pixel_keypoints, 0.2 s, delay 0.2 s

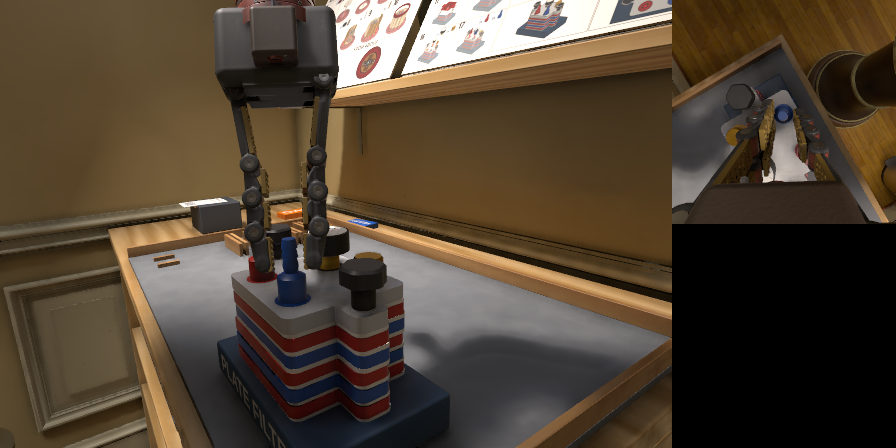R -36 16 310, 6 99 -11, -100 6 -7, 23. Camera 252, -4 -97 -23

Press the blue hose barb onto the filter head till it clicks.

R442277362481526482424531482
